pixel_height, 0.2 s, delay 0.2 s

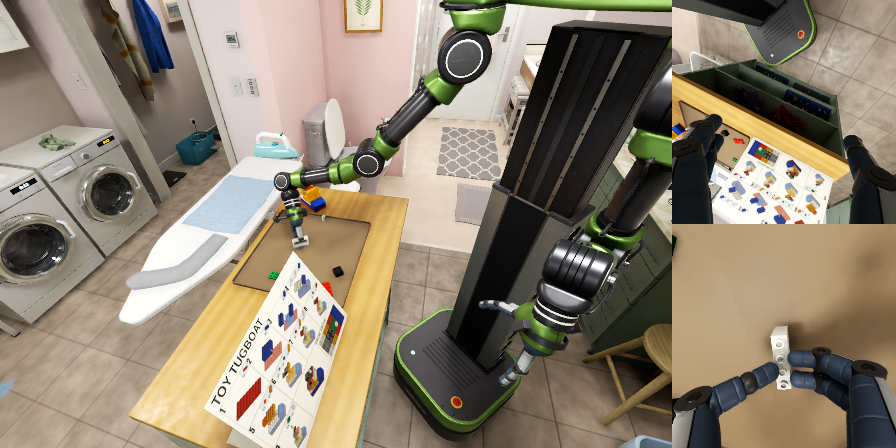R -198 836 904, 2 100 -5, -31 5 95, 8, tips 0 -13 129, 12 12 130, -12 12 130. L 298 614 325, -24 92 31, -6 31 -95, 126, tips 0 75 145, 12 -74 147, -12 -74 147. Base. Camera 880, -4 65 76, 100 6 0

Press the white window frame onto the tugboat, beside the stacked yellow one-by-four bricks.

R299237043500500500492t500505500i500495500m500495500 L496339265 B500500500
